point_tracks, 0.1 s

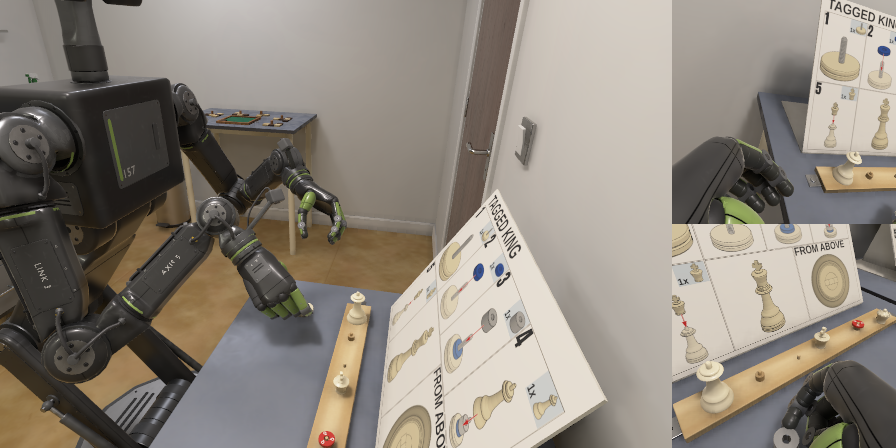R -56 151 715, 48 67 57, 42 39 -82, 7, tips 18 30 107, 18 62 108, 7 44 66, -10 42 59, -21 41 54. L -39 21 852, -10 89 -44, -99 -7 9, 42, tips 15 -19 124, 21 -75 125, 4 -75 125, -12 -76 122, -28 -78 109. Base. Camera 481, 2 -90 -43
0: (265.8, 266.3, 0.647)
1: (301.5, 301.9, 0.726)
2: (307.0, 310.4, 0.704)
3: (0.018, 0.030, 0.107)
4: (0.018, 0.062, 0.108)
5: (0.007, 0.044, 0.066)
6: (-0.010, 0.042, 0.059)
7: (-0.021, 0.041, 0.054)
10: (323.5, 185.9, 0.905)
11: (303.1, 231.9, 0.855)
12: (331.2, 233.9, 0.849)
13: (0.015, -0.019, 0.124)
14: (0.021, -0.075, 0.125)
15: (0.004, -0.075, 0.125)
16: (-0.012, -0.076, 0.122)
17: (-0.028, -0.078, 0.109)
base: (0.000, 0.000, 0.000)

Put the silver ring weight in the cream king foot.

0: (266.8, 263.0, 0.656)
1: (302.3, 298.9, 0.735)
2: (307.0, 306.4, 0.714)
3: (0.018, 0.032, 0.105)
4: (0.019, 0.058, 0.106)
5: (0.007, 0.044, 0.067)
6: (-0.010, 0.042, 0.058)
10: (323.5, 185.8, 0.905)
11: (303.0, 231.8, 0.855)
12: (331.3, 233.9, 0.849)
13: (0.015, -0.018, 0.124)
14: (0.021, -0.076, 0.125)
16: (-0.012, -0.077, 0.122)
17: (-0.028, -0.077, 0.109)
